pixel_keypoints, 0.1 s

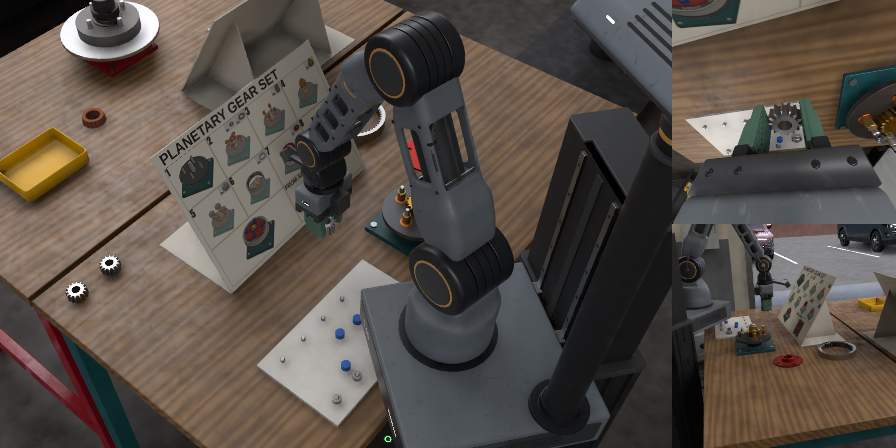R -21 -6 1424, 0 66 75, 63 -59 51, 38. Base. Camera 1189, 0 -65 -76

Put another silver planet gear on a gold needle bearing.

R512400514503481515519459512 B500500500
